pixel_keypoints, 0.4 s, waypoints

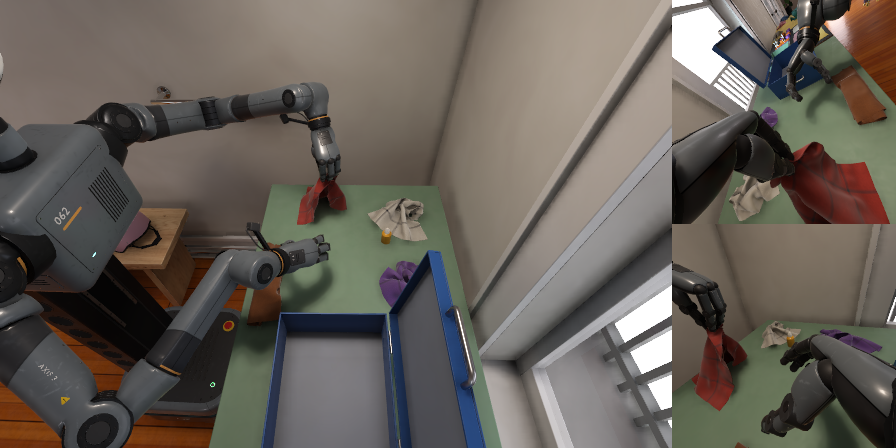R -87 54 881, -9 -7 99, 99 -12 8, 77, tips 17 0 124, 28 93 125, 6 94 125, -17 93 121. L -35 -143 972, 3 65 76, -37 -70 61, 0, tips 16 -39 125, 24 -53 125, 6 -51 126, -13 -47 121. Base. Camera 825, -2 -65 -76

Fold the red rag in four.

R466538500451531500484525500t500500500i500500500r500500500 L486358471486408473489415474t502479492i499510496m500507497r500500500
